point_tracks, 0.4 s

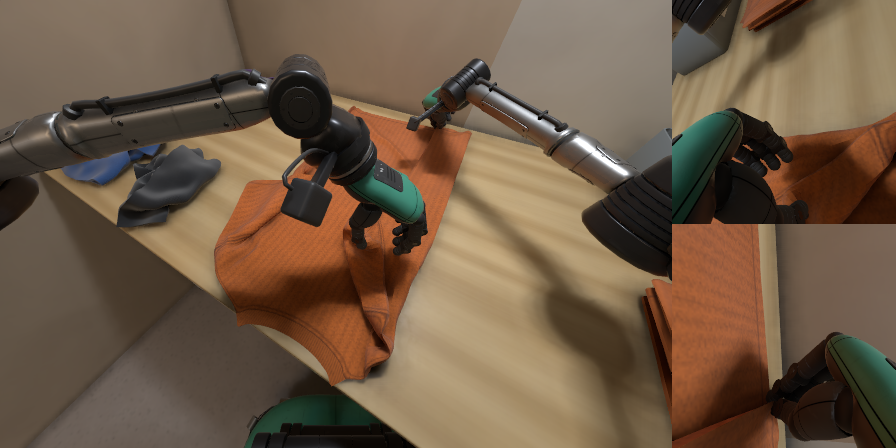R 290 -278 629, 51 28 81, -34 -80 49, 0, tips 14 45 123, 23 52 126, 5 45 124, -13 47 121, -27 49 109. L 67 30 334, -3 61 79, -100 -9 2, 38, tips 15 -20 124, 21 -73 126, 4 -74 125, -12 -74 122, -28 -76 109. Base. Head 0 34. Camera 347, 0 -62 -78
0: (431.5, 91.3, 0.531)
1: (440.4, 125.9, 0.624)
2: (436.4, 121.7, 0.634)
3: (0.014, 0.045, 0.123)
4: (0.023, 0.052, 0.126)
5: (0.005, 0.045, 0.124)
6: (-0.013, 0.047, 0.121)
7: (-0.027, 0.049, 0.109)
10: (401.1, 181.9, 0.240)
11: (360.2, 241.2, 0.335)
12: (399.4, 244.6, 0.333)
13: (0.015, -0.020, 0.124)
14: (0.021, -0.073, 0.126)
15: (0.004, -0.074, 0.125)
16: (-0.012, -0.074, 0.122)
17: (-0.028, -0.076, 0.109)
base: (0.000, 0.000, 0.000)
head: (-0.001, 0.601)

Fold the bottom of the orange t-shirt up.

0: (431.4, 91.3, 0.531)
1: (440.4, 126.0, 0.624)
2: (436.3, 121.8, 0.634)
3: (0.021, 0.083, 0.098)
4: (0.018, 0.024, 0.111)
5: (0.005, 0.036, 0.118)
6: (-0.013, 0.046, 0.121)
7: (-0.028, 0.049, 0.109)
10: (395.5, 190.4, 0.244)
11: (356.9, 246.6, 0.339)
12: (395.4, 250.0, 0.338)
14: (0.021, -0.072, 0.125)
